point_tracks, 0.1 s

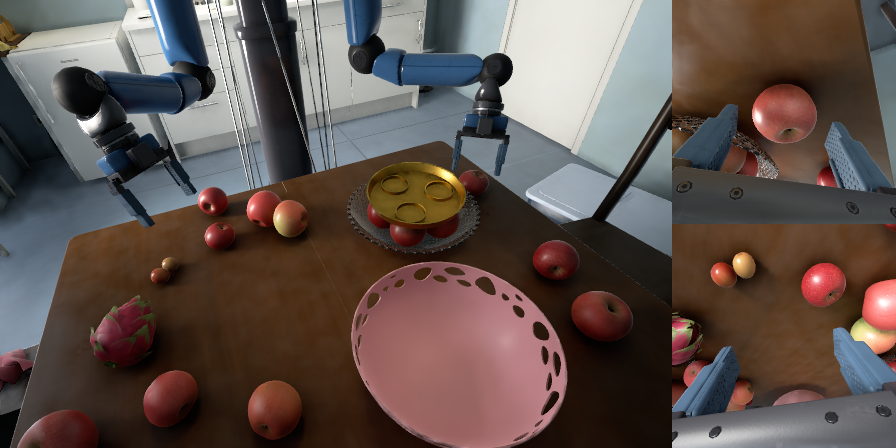R -317 -38 672, 43 79 43, 47 -60 65, 94. L 341 -136 868, -11 97 22, 94 17 -28, 88. Base. Camera 544, -6 -76 -65
0: (123.7, 147.0, 0.621)
1: (142.7, 221.2, 0.635)
2: (189.4, 187.0, 0.709)
10: (484.8, 116.3, 0.842)
11: (498.6, 170.0, 0.853)
12: (451.9, 164.4, 0.883)
base: (0.000, 0.000, 0.000)

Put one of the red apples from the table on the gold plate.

0: (123.6, 147.0, 0.621)
1: (142.6, 221.3, 0.635)
2: (189.3, 187.0, 0.709)
10: (482.5, 127.2, 0.847)
11: (495.7, 180.3, 0.858)
12: (450.6, 174.6, 0.888)
